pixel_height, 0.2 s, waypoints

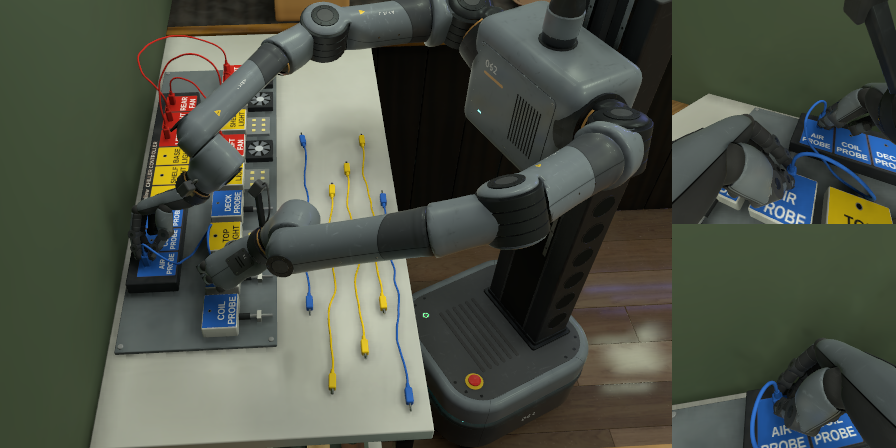R -344 978 822, -20 80 -56, -92 5 40, 0, tips 15 40 122, 25 60 126, 6 45 119, -13 42 57. L -216 980 792, -32 79 52, 76 -11 64, 0, tips 16 -42 122, 25 -62 127, 6 -42 119, -14 -43 56. Base. Camera 1040, 0 74 67, 100 0 0

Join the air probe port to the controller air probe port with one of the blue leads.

R148255054501512500500t510543472i497466482m500487492r500501500 L215266057500500499500t509455468i497536482m500514490r500500500 B500500500
